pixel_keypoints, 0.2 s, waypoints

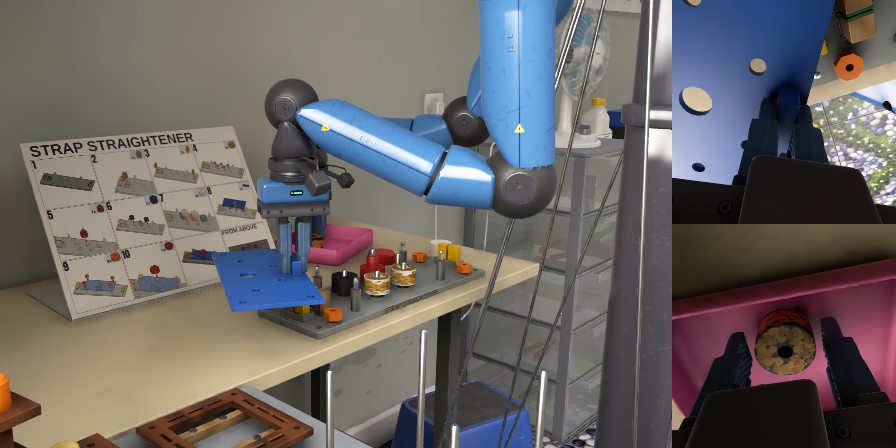R -51 27 1534, -1 97 24, 42 -22 88, 56. L -61 56 1039, 0 97 24, 97 -6 25, 13. Base. Camera 404, 0 -97 -24

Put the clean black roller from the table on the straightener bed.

R475421497 L457433501464555499451556502 B500500500
